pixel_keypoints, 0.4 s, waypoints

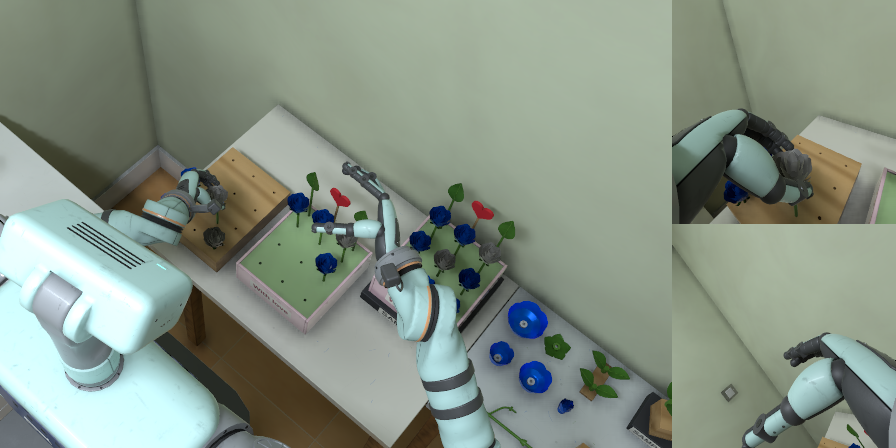R -2 -35 1104, -91 -37 21, 42 -83 37, 81, tips 13 -10 103, 18 89 104, 3 90 105. L -231 -60 1550, 50 18 85, 34 86 -38, 36, tips 13 -10 105, 18 -59 106, 3 -58 105. Base. Camera 1537, 10 -48 -87

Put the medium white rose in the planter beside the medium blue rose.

R578508500482505500513416500 L394446494435483495427449493t500498500i500502500m500500500 B500501500
